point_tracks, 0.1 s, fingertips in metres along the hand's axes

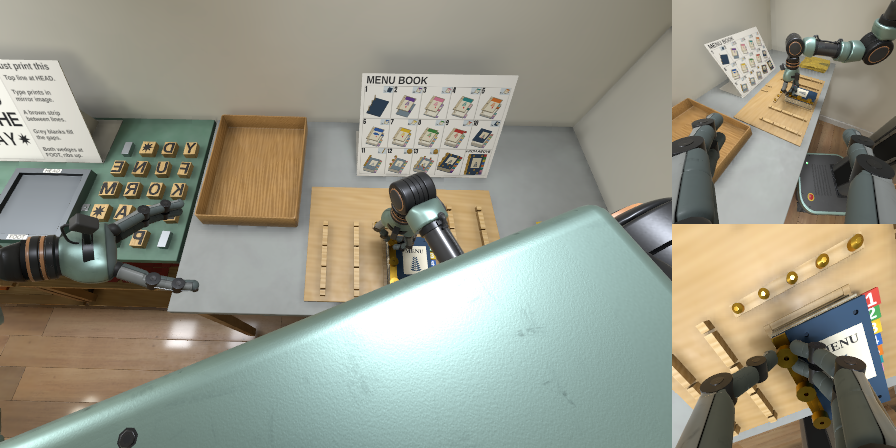R 150 43 806, 0 44 90, 90 38 -19, 13, tips 0 -15 145, 12 15 146, -12 16 146. L -256 34 497, 80 -7 59, 37 83 -41, 126, tips 0 75 145, 12 -74 147, -12 -74 147. Base. Camera 816, 0 -44 -90
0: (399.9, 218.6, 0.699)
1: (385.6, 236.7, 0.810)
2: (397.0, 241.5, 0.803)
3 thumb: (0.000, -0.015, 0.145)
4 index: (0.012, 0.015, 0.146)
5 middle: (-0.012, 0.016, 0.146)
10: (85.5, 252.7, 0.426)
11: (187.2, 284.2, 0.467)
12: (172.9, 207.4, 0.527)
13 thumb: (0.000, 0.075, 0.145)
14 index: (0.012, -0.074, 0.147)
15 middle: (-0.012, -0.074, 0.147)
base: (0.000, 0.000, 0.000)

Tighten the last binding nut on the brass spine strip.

0: (400.4, 218.4, 0.699)
1: (389.2, 236.1, 0.810)
2: (394.4, 241.5, 0.803)
3 thumb: (0.000, 0.006, 0.134)
4 index: (0.012, 0.000, 0.140)
5 middle: (-0.012, -0.002, 0.139)
10: (85.5, 252.9, 0.426)
11: (187.3, 284.3, 0.467)
12: (173.0, 207.5, 0.526)
